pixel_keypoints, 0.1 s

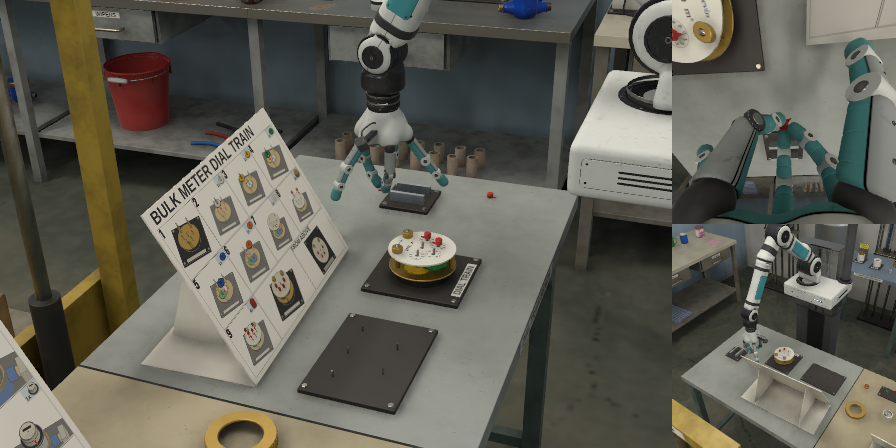R 88 -76 1715, 3 88 48, -20 -46 86, 9, tips 0 -11 147, 96 -31 141, 7 10 146, -8 11 147, -103 -33 138. Base. Camera 852, -4 -88 -47

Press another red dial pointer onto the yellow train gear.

R555361472555457474555450470t500505498i501500500m498497498r503496498l499500500 B500500500
